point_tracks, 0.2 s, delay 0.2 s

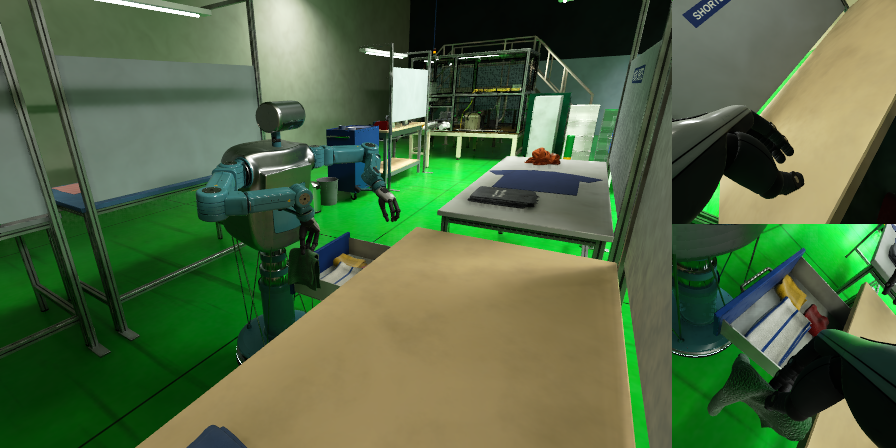R -107 98 1317, -17 98 6, 55 4 83, 5, tips 15 29 125, 21 48 125, 6 49 125. L 230 -23 1533, 18 98 10, -50 0 87, 24, tips 15 -27 125, 21 -66 125, 4 -66 126. Base. Camera 1435, -3 -94 -34
0: (311.0, 217.5, 1.310)
1: (303.5, 250.1, 1.307)
2: (307.7, 249.9, 1.327)
3: (0.015, 0.029, 0.125)
4: (0.021, 0.048, 0.125)
5: (0.006, 0.049, 0.125)
10: (384.6, 189.6, 1.521)
11: (386.0, 217.6, 1.552)
12: (392.5, 217.5, 1.515)
13: (0.015, -0.027, 0.125)
14: (0.021, -0.066, 0.125)
15: (0.004, -0.066, 0.126)
base: (0.000, 0.000, 0.000)

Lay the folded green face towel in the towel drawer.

0: (310.2, 231.1, 1.353)
1: (301.7, 262.4, 1.343)
2: (305.0, 262.6, 1.360)
3: (0.020, 0.072, 0.104)
4: (0.017, 0.022, 0.111)
5: (0.005, 0.036, 0.118)
10: (383.8, 188.5, 1.541)
11: (385.5, 216.3, 1.571)
12: (391.9, 215.9, 1.533)
14: (0.021, -0.067, 0.125)
15: (0.004, -0.067, 0.126)
